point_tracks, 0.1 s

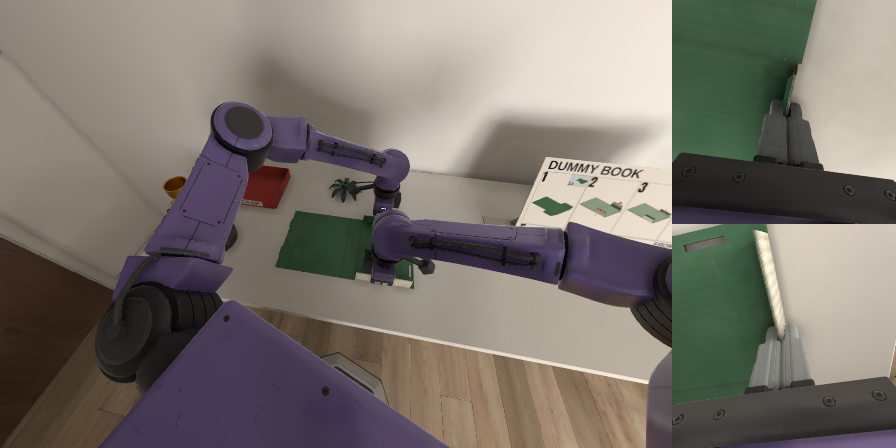R 109 143 595, 0 60 80, -17 79 -59, 5. L 133 -13 712, 0 61 79, 17 -78 60, 5. Base. Head 30 53. Camera 583, 0 -60 -80
0: (384.4, 255.3, 0.498)
1: (376.9, 273.0, 0.602)
2: (376.3, 281.9, 0.587)
10: (384.0, 191.4, 0.617)
11: (377.6, 215.8, 0.720)
12: (377.1, 221.9, 0.705)
base: (0.000, 0.000, 0.000)
head: (0.525, 0.925)

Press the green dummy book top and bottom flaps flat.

0: (384.2, 255.8, 0.501)
1: (376.7, 274.3, 0.603)
2: (376.2, 281.4, 0.591)
10: (383.9, 191.7, 0.619)
11: (377.4, 216.5, 0.720)
12: (377.0, 221.4, 0.708)
